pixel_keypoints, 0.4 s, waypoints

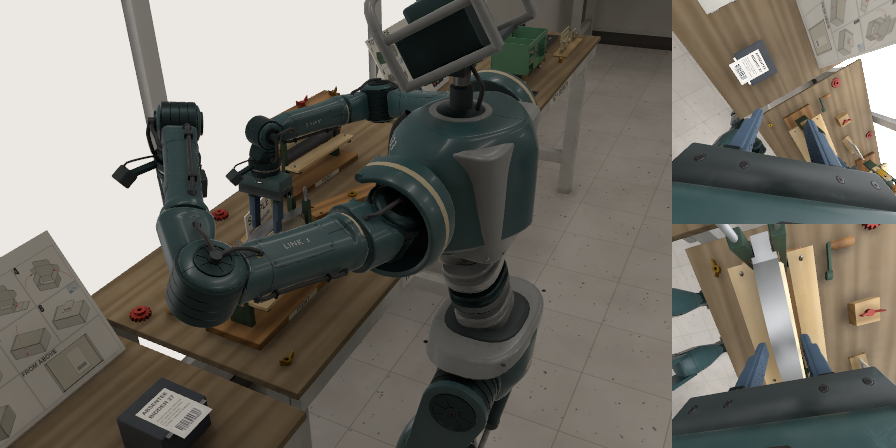R -151 0 1539, -1 91 42, -87 -22 45, 46. L -264 13 1161, -15 78 61, -33 -62 71, 58. Base. Camera 986, -5 -86 -51

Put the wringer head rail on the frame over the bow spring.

R427397486 L342422500 B500500500
